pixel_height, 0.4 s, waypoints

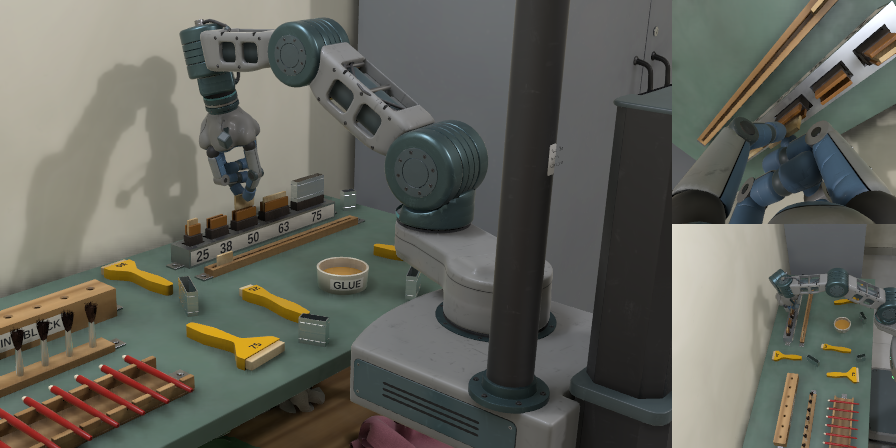R -159 514 1670, 20 97 11, -75 7 66, 0, tips 0 -10 158, -15 0 128, 0 8 157, 23 0 97. Base. Camera 615, 1 33 95, 100 -2 0

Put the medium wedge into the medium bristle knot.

R242195092499500500500t500507496i497500497m500490494r501500502 B500500500
